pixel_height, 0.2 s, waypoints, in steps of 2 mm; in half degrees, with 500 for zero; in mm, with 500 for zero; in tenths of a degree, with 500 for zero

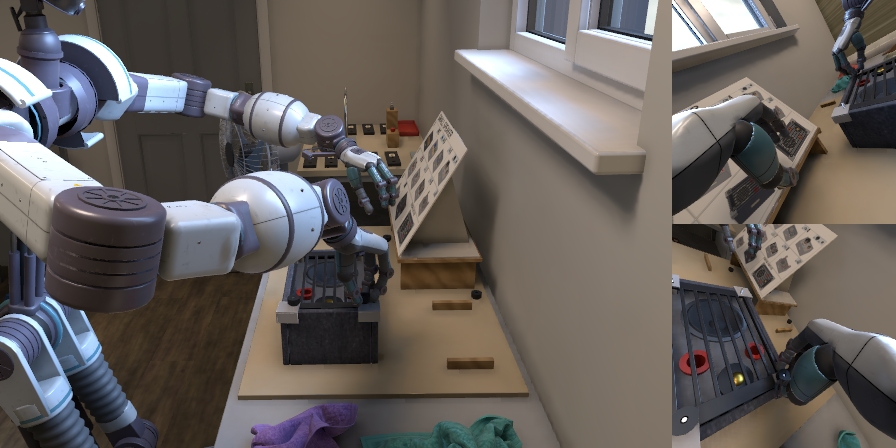R 39 582 1106, 2 100 2, 75 -3 66, 13, tips 21 40 152, 34 74 154, 9 74 153. L 93 553 1548, 31 88 -35, -57 47 67, 58, tips 22 -18 153, 34 -97 155, 9 -97 155. Base. Camera 1588, -1 37 93, 100 3 0

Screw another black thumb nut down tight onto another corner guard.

R363293503500533499487t503513496i499493497m500495498 L377203517500500500499t500500500i500500500 B500500500
